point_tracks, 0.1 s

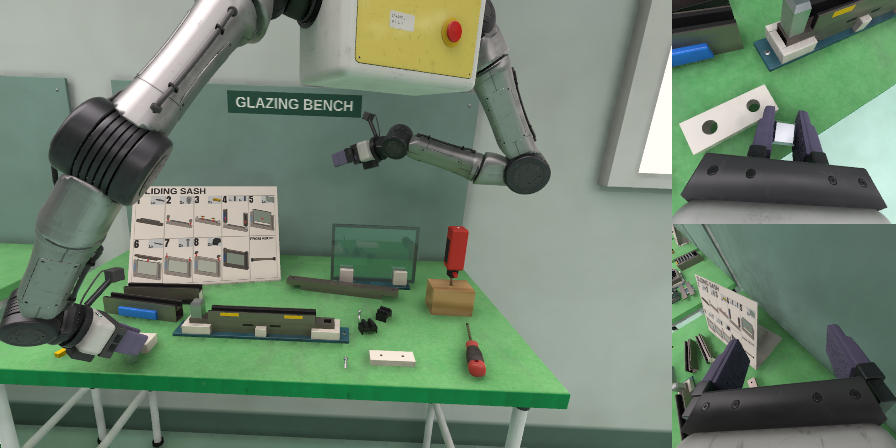R 33 -196 1060, -77 16 61, 59 -19 79, 94. L -391 225 678, 45 48 75, 78 19 -59, 24. Base. Camera 455, 4 -96 -26
0: (380.0, 146.4, 0.986)
1: (335.0, 158.9, 1.015)
2: (356.3, 157.1, 1.105)
10: (68.0, 323.1, 0.587)
11: (136.8, 344.2, 0.665)
12: (126.8, 335.5, 0.691)
base: (0.000, 0.000, 0.000)

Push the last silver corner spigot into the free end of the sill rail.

10: (67.4, 319.3, 0.585)
11: (133.6, 338.5, 0.670)
12: (129.0, 334.6, 0.682)
